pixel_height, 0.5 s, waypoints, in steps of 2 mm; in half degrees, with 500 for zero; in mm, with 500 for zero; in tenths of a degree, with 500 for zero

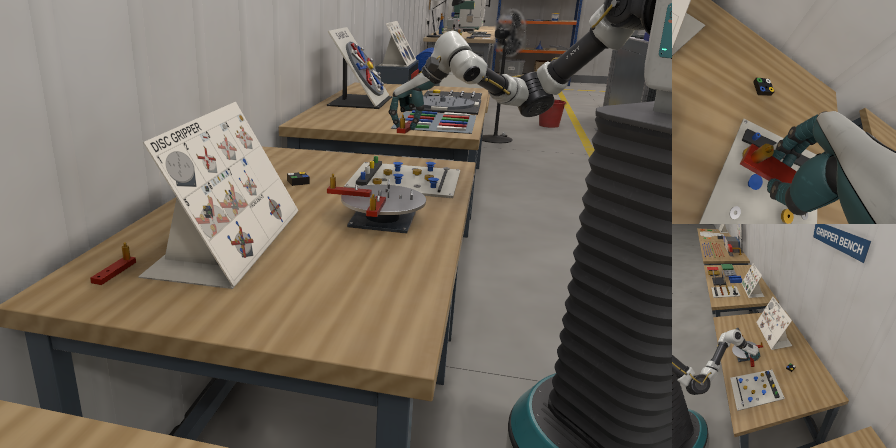R 188 324 1563, -1 100 0, -91 -1 42, 18, tips 15 29 124, 24 62 126, 7 62 125, -10 43 56, -22 42 51. Base. Camera 1327, 0 36 93, 100 -1 0

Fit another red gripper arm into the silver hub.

R411129505499427500485t503523492i498487496m499491496r500500500l500500500
